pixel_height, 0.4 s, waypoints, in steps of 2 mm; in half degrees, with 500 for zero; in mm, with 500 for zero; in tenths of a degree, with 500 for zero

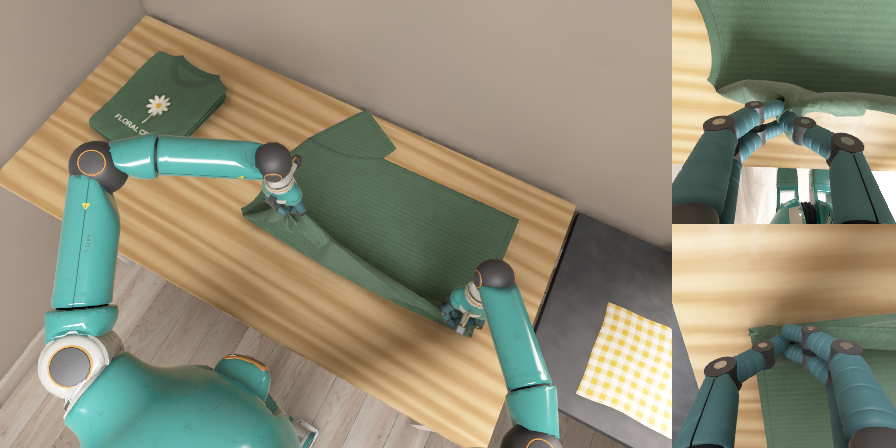R 283 1059 202, -7 99 -15, -88 1 48, 0, tips 0 -5 142, 12 6 145, -12 7 145. L -109 976 447, 2 100 5, 88 0 -48, 0, tips 0 4 141, 12 -7 145, -12 -7 145. Base. Camera 1958, 0 92 39, 100 0 0

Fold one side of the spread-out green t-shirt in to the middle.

R459311446497500502500t500518490i500484492m500483492 L298195482501500499500t500483490i500515493m500515493 B500500500
